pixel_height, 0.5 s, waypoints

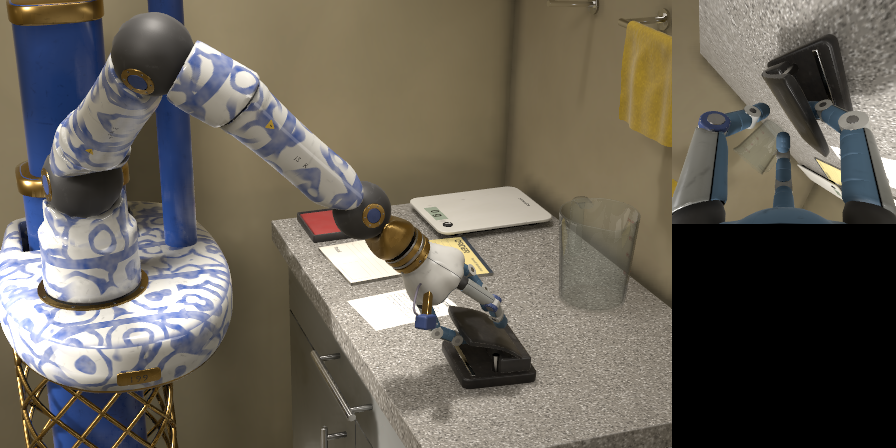R 198 723 1355, 67 72 18, -56 34 75, 40, tips 0 -27 146, 26 15 146, -23 12 146. Camera 799, 0 39 92, 100 1 0

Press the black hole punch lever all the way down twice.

R459311090496508517516t500492500i505504500m492505501
